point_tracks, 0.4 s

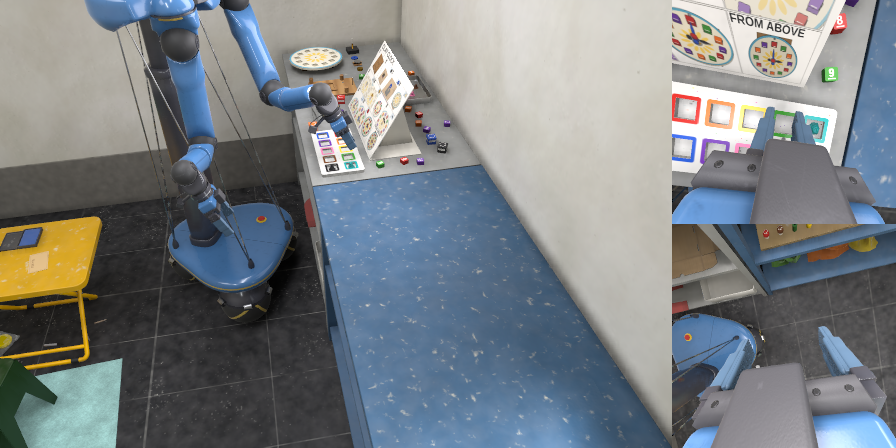R -343 -8 1785, 47 64 61, 14 62 -77, 94. L 53 -287 1988, 47 63 62, 16 62 -76, 27. Base. Camera 1884, -4 -77 -63
0: (204.3, 195.1, 1.713)
1: (227.4, 209.7, 1.829)
2: (227.1, 231.9, 1.741)
10: (334.1, 116.6, 1.914)
11: (351.2, 145.4, 1.970)
12: (348.8, 138.6, 2.006)
base: (0.000, 0.000, 0.000)

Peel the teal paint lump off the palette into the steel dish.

0: (204.2, 195.1, 1.712)
1: (227.4, 209.6, 1.829)
2: (227.1, 231.8, 1.741)
10: (334.4, 129.0, 1.874)
11: (351.8, 158.2, 1.929)
12: (349.4, 151.1, 1.966)
